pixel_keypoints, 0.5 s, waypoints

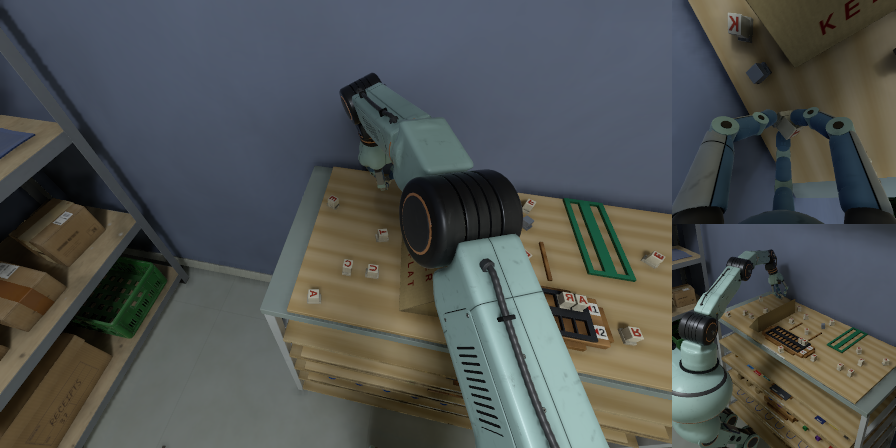R 127 -118 802, 30 48 82, -88 47 5, 20, tips 0 -18 146, 16 8 146, -16 8 146. Base. Camera 1489, 0 -62 -78

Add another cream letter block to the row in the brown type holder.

R549386484544443484534443477t500507497i489496495m511495495
